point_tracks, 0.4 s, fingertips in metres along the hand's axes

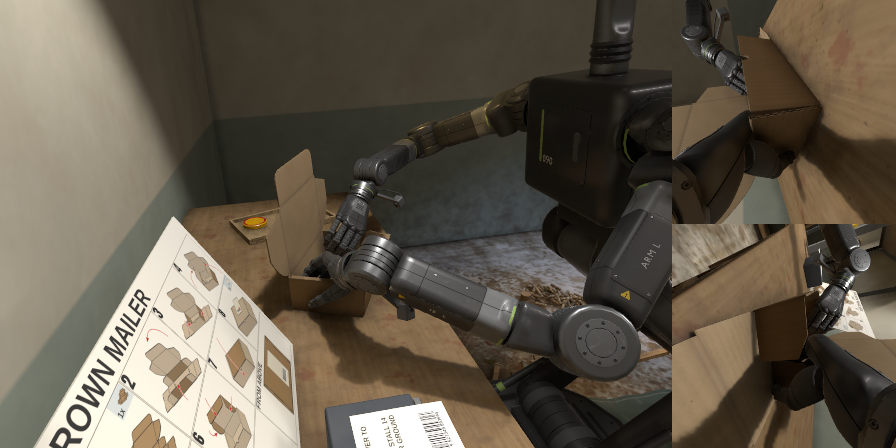R 6 68 1014, -52 81 26, 5 34 -94, 25, tips 15 27 124, 21 70 124, 4 66 125, -13 67 122, -27 68 109. L -44 148 810, -70 59 41, -20 38 -90, 4, tips 19 -42 123, 21 -61 123, 4 -62 125, -12 -62 121, -27 -62 109. Base. Camera 1277, -6 -92 -39
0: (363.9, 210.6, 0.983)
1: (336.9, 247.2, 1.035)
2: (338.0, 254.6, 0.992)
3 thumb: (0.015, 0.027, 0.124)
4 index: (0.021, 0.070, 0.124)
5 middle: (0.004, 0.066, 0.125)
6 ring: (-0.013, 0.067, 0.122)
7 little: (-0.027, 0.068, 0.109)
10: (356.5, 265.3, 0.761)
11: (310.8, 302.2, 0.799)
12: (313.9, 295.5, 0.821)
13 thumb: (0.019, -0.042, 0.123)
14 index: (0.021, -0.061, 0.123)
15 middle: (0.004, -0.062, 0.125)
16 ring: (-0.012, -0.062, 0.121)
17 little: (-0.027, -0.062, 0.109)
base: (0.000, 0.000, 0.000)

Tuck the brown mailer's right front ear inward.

0: (364.9, 191.5, 0.959)
1: (341.9, 229.8, 1.031)
2: (339.7, 239.9, 0.955)
3 thumb: (0.015, 0.007, 0.124)
4 index: (0.021, 0.082, 0.125)
5 middle: (0.004, 0.080, 0.125)
6 ring: (-0.013, 0.081, 0.122)
7 little: (-0.027, 0.082, 0.109)
10: (359.4, 276.6, 0.765)
11: (311.5, 308.8, 0.806)
12: (314.3, 303.0, 0.824)
13 thumb: (0.020, -0.072, 0.106)
14 index: (0.020, -0.048, 0.119)
15 middle: (0.005, -0.053, 0.121)
16 ring: (-0.012, -0.059, 0.120)
17 little: (-0.027, -0.061, 0.109)
